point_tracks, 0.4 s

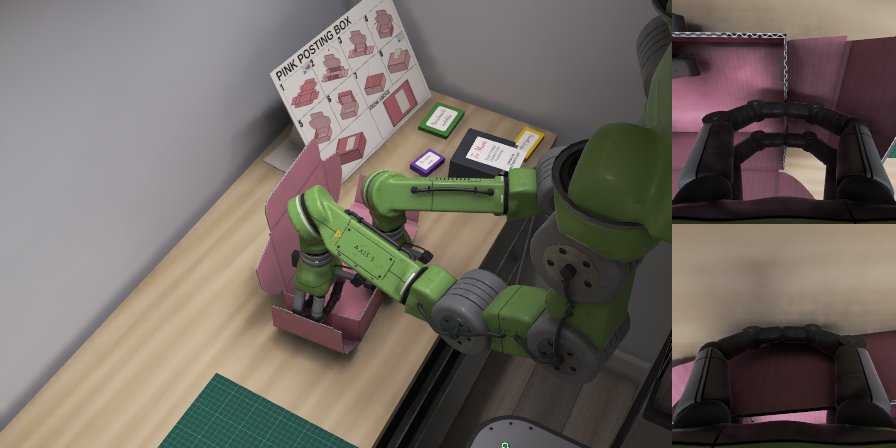R 110 122 1635, 8 71 70, -53 63 -57, 0, tips 18 -7 127, 18 4 127, -18 6 124, -18 -6 124. L -28 155 1514, 2 68 73, -44 66 -61, 0, tips 18 6 128, 18 -4 128, -18 -5 126, -18 6 127. Base. Camera 1287, 0 -67 -74
0: (388.3, 242.8, 1.551)
1: (392.8, 281.1, 1.641)
2: (387.9, 287.8, 1.629)
3: (0.018, -0.007, 0.127)
4: (0.018, 0.004, 0.127)
5: (-0.018, 0.006, 0.124)
6: (-0.018, -0.006, 0.124)
10: (317.0, 265.3, 1.427)
11: (317.1, 311.2, 1.508)
12: (322.0, 303.3, 1.520)
13: (0.018, 0.006, 0.128)
14: (0.018, -0.004, 0.128)
15: (-0.018, -0.005, 0.126)
16: (-0.018, 0.006, 0.127)
base: (0.000, 0.000, 0.000)

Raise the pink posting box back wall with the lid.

0: (388.1, 245.7, 1.559)
1: (394.2, 284.0, 1.648)
2: (389.3, 290.7, 1.636)
3: (0.018, -0.008, 0.128)
5: (-0.018, 0.007, 0.127)
6: (-0.018, -0.007, 0.128)
10: (321.1, 269.5, 1.429)
11: (320.7, 314.8, 1.511)
12: (325.4, 306.8, 1.523)
13: (0.018, 0.009, 0.128)
14: (0.018, -0.005, 0.128)
15: (-0.018, -0.006, 0.127)
16: (-0.018, 0.006, 0.128)
